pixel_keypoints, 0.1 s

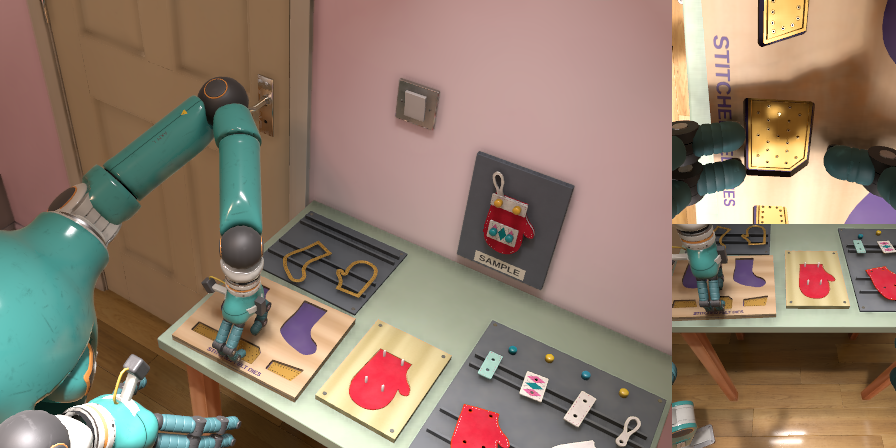R -195 230 912, 42 6 90, 85 32 -42, 126, tips 0 -75 146, 12 74 147, -12 74 147. L -166 221 1341, -5 78 63, 50 -53 69, 41, tips 0 30 129, 12 -28 131, -12 -28 131. Base. Camera 1053, 4 -77 -64

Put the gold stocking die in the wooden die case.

R278799500 L414580504426636504407667505t500500500i500501500m500501500 B500500500
